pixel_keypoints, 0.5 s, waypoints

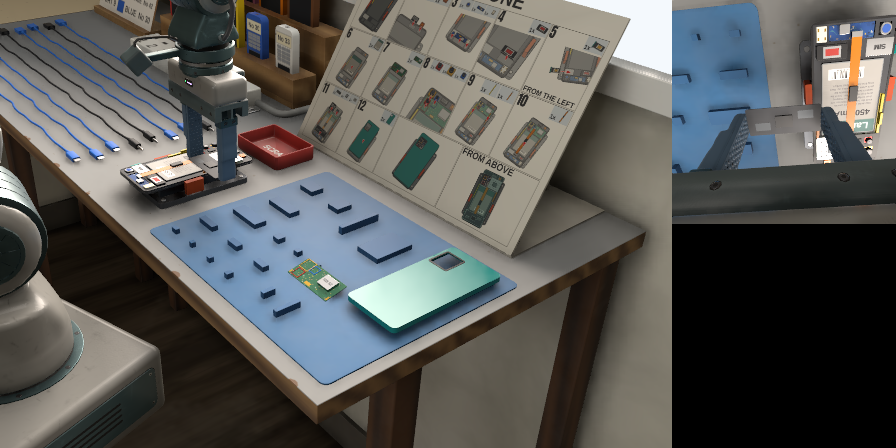R -159 -83 1016, -4 86 51, -62 -42 66, 67. Camera 509, 3 -86 -50

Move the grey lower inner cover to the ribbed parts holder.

R441304501460455504425420498
